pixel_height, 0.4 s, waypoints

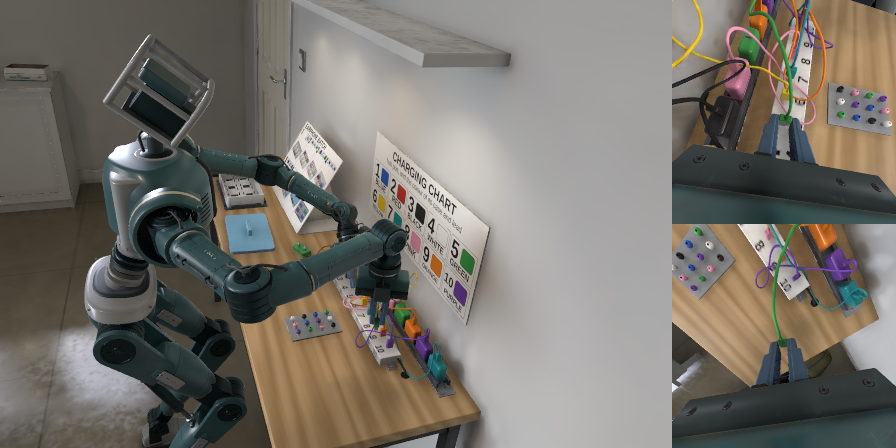R 139 732 894, 0 100 -1, 100 0 -8, 11. L 116 853 1191, 22 74 -64, -95 0 -32, 16. Base. Camera 910, 3 49 87, 100 -6 0

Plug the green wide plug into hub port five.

R376317178500500500489 L357285049500500500484 B500500500
